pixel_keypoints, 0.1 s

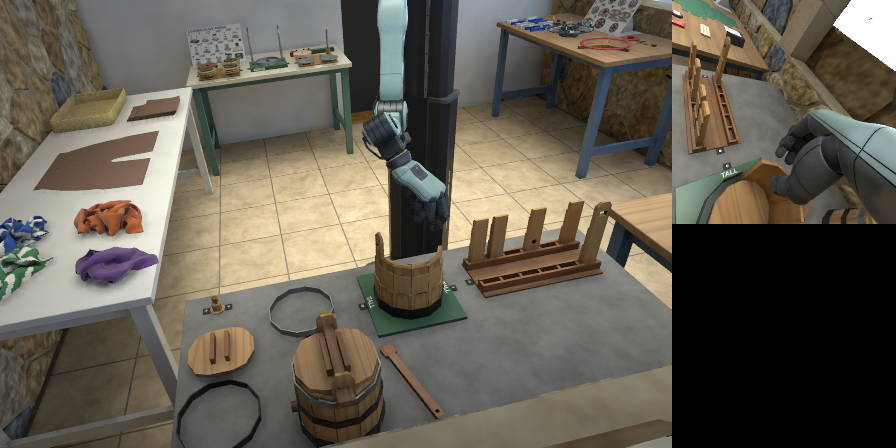R 234 -11 1192, 9 82 56, 77 30 -56, 28, tips 19 33 148, 31 80 149, 8 80 150, -13 48 79. Base. Camera 935, -8 -83 -56

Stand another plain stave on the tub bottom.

R600427515591483515606492513t500500500i500500500m500500500r500501500
